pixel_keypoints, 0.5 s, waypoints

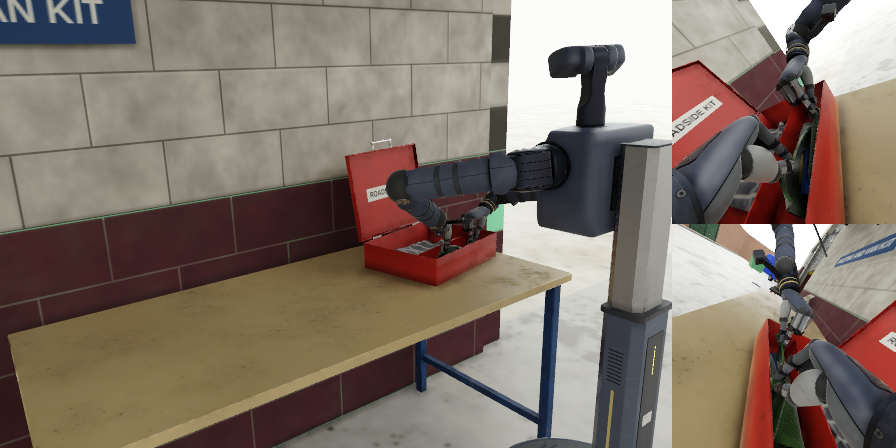R 506 56 2023, -22 97 -6, -82 -21 -53, 0, tips 15 41 125, 22 55 126, 7 45 63, -10 43 56, -22 42 51. L 400 72 1948, 20 79 58, -25 61 -75, 0, tips 15 -39 125, 16 -53 126, 7 -45 63, -11 -43 56, -22 -42 51. Base. Camera 697, -4 -97 -25

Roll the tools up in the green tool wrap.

R640474500636522501631519498t502519493i497481492m500500500r500500500l500500500 L606486500610530494612523499t502478492i504520492m500500501r500500500l501500500 B500500500
